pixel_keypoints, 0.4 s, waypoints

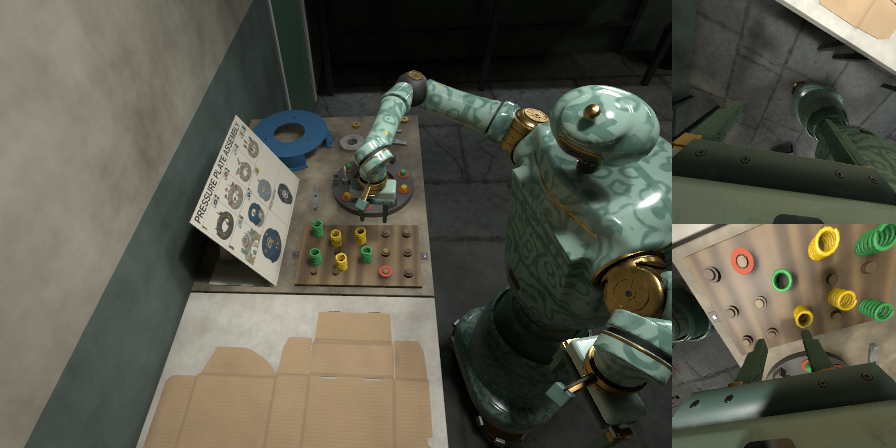R 101 -19 1098, 8 65 76, -99 -6 15, 49. L 381 283 648, 8 65 75, -14 -74 66, 110. Base. Camera 925, -8 -65 -75

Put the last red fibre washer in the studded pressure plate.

R548501460560544466535548458 L769722500718705500760831500 B500500500
